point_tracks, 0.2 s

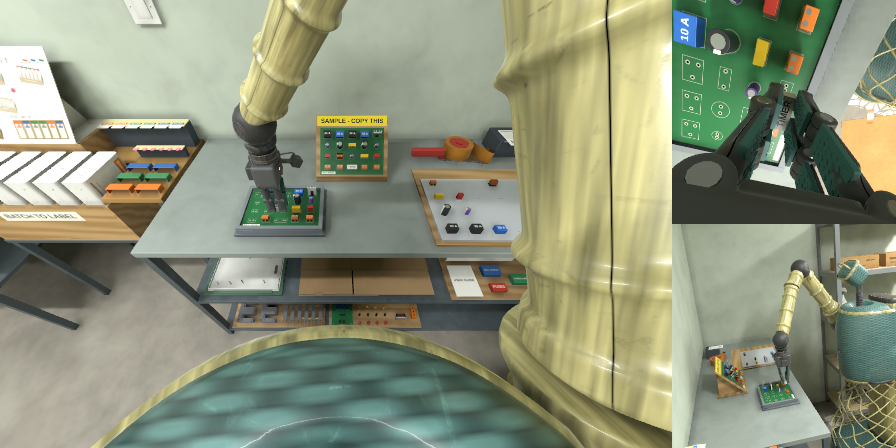R -164 -57 654, 1 66 75, 0 75 -66, 13. Base. Camera 554, 0 -65 -76
0: (266.6, 166.7, 0.564)
1: (277.4, 198.6, 0.665)
2: (275.5, 206.8, 0.644)
base: (0.000, 0.000, 0.000)

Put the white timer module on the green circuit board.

0: (265.8, 168.5, 0.567)
1: (276.3, 201.5, 0.664)
2: (275.1, 206.5, 0.651)
